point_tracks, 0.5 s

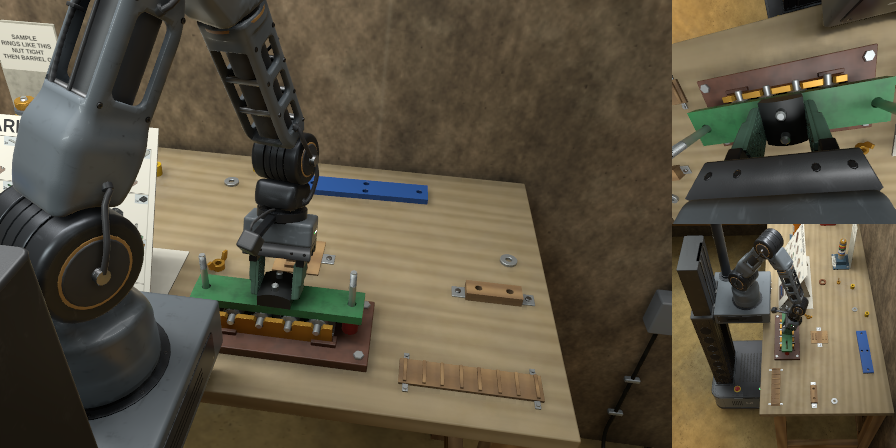R -84 87 851, -9 95 29, -99 -12 10, 48. Base. Camera 1522, 3 -80 -60
0: (281.8, 203.3, 0.816)
1: (299.8, 286.7, 0.848)
2: (253.7, 280.6, 0.855)
base: (0.000, 0.000, 0.000)

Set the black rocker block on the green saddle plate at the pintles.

0: (281.7, 203.4, 0.816)
1: (304.9, 287.4, 0.847)
2: (248.6, 280.0, 0.855)
